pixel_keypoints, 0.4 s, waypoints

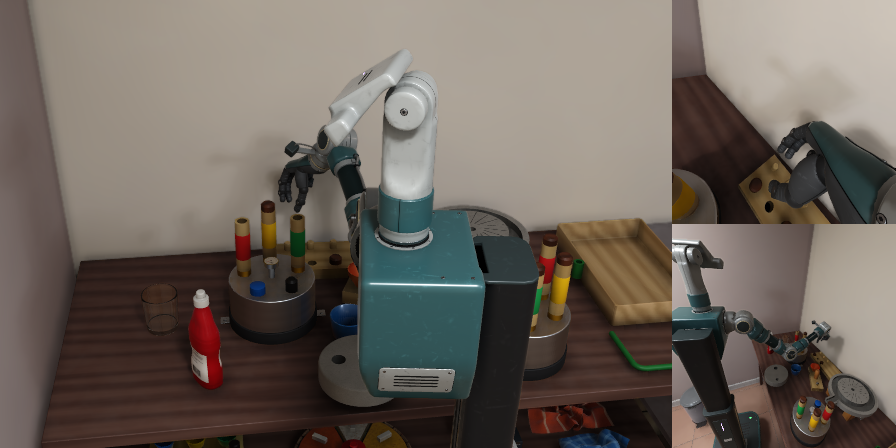R -105 -54 2024, -21 90 39, -51 -44 74, 40, tips 15 19 124, 23 75 126, 6 74 125, -10 40 66, -21 39 59. Base. Camera 2010, 1 -86 -51

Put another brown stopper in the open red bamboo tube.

R461482539461556537444539536t500502500i500498500m500499500r500500500l500500500 B500500500
